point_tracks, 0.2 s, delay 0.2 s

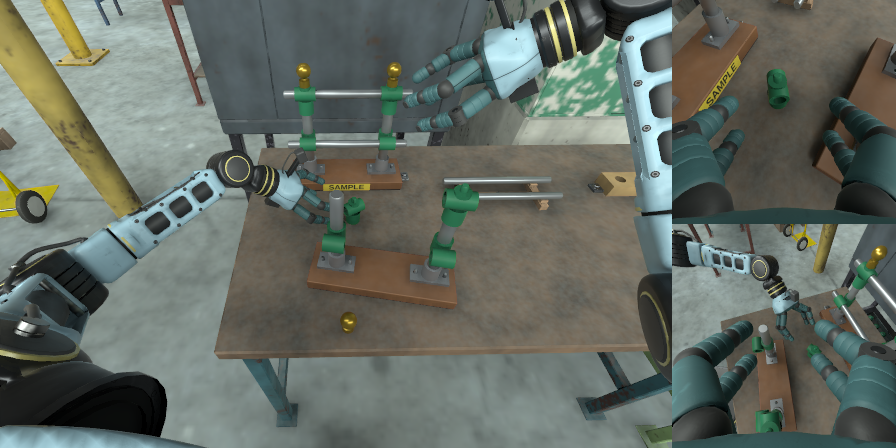R 120 -170 428, -76 21 61, 30 -72 63, 55, tips 19 -35 131, 19 36 131, -19 35 131, -19 -35 131. L -30 -54 713, 73 20 65, 37 68 -63, 81, tips 18 49 131, 19 -49 131, -19 -49 131, -19 48 131. Base. Camera 608, 0 -66 -75
0: (523.0, 49.0, 0.355)
1: (419.7, 111.3, 0.405)
2: (426.6, 85.5, 0.452)
3: (0.019, -0.035, 0.131)
4: (0.019, 0.036, 0.131)
5: (-0.019, 0.035, 0.131)
6: (-0.019, -0.035, 0.131)
10: (276.6, 184.3, 0.635)
11: (329.9, 214.1, 0.682)
12: (314.3, 185.5, 0.745)
13: (0.018, 0.049, 0.131)
14: (0.019, -0.049, 0.131)
15: (-0.019, -0.049, 0.131)
16: (-0.019, 0.048, 0.131)
base: (0.000, 0.000, 0.000)

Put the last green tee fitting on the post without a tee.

0: (523.0, 49.1, 0.355)
1: (419.8, 111.2, 0.405)
2: (426.5, 85.6, 0.452)
4: (0.019, 0.035, 0.131)
5: (-0.019, 0.036, 0.131)
6: (-0.019, -0.036, 0.131)
10: (305.7, 196.2, 0.658)
11: (353.8, 217.0, 0.724)
12: (328.8, 192.3, 0.779)
